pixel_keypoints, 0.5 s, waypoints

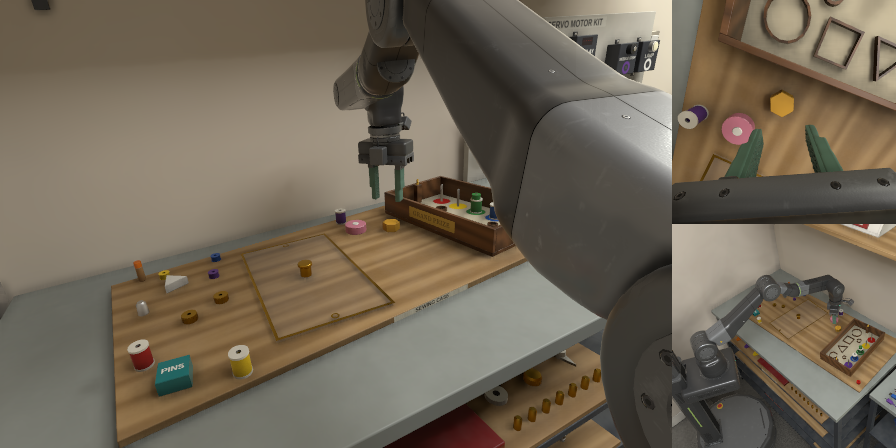R 115 -66 867, 9 93 37, 84 13 -53, 46. Base. Camera 381, -9 -92 -38

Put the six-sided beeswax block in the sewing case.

R551385525540462524566466525 B500500500
